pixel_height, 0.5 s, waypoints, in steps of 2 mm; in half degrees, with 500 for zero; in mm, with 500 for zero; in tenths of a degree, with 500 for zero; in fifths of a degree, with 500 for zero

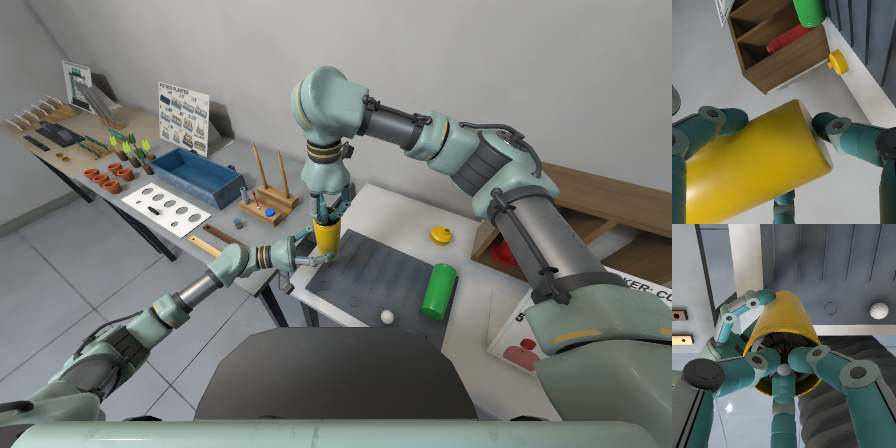R -20 367 355, 0 100 -2, 49 -2 -87, 8, tips 0 -12 146, 11 6 147, -10 6 147. L -20 498 353, 99 0 16, 0 100 0, 56, tips 0 32 146, 33 -19 146, -34 -19 146. Base. Head 0 48. Camera 1445, 0 75 67, 100 0 0

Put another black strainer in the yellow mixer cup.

R326214539500500500512t500495500i504503500m494504500 L327248474500500500484t500494498i466508486m535507487 B500500500 E501500
